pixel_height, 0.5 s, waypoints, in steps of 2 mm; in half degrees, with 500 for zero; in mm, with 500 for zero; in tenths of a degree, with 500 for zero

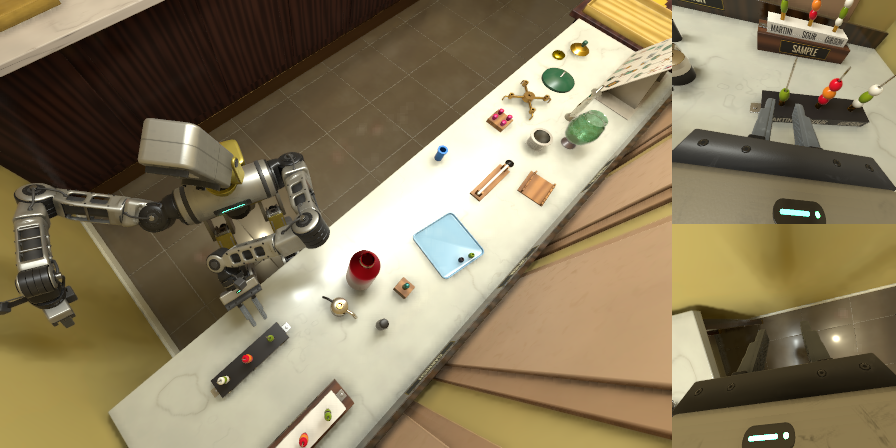R -726 935 95, -30 91 -27, -67 0 74, 45. L -198 987 94, 50 46 -73, -82 0 -57, 26. Base. Camera 1905, 3 92 38, 100 -4 0

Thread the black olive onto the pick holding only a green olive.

L300293513518500513500 B500500500
